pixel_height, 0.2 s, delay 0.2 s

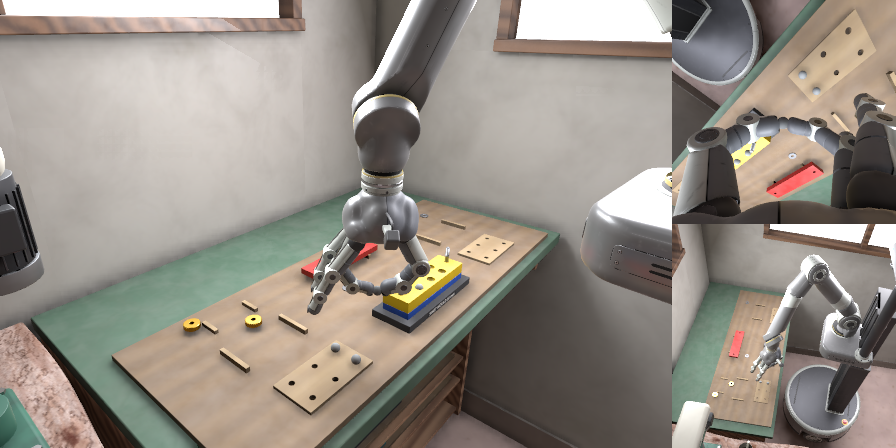R 65 394 626, -1 100 0, -100 -1 -2, 8, tips 0 -18 157, 30 99 175, 0 14 159, -30 96 175. Base. Camera 516, 0 40 92, 100 0 0

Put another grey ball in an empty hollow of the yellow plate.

R409268120500500499492t500510495i500500500m500483491r500499500 B500500500
